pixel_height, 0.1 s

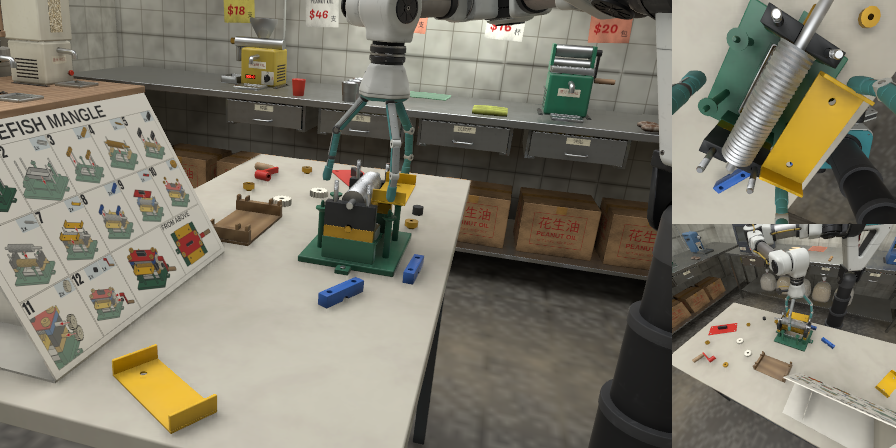R 90 279 1018, 0 100 0, 96 0 -27, 154, tips 0 -91 200, 68 37 199, -72 38 199. Base. Camera 413, 2 34 94, 100 -6 0

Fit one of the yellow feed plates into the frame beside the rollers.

R376182131500500500485t500500500i489498501m512497502 B500500500
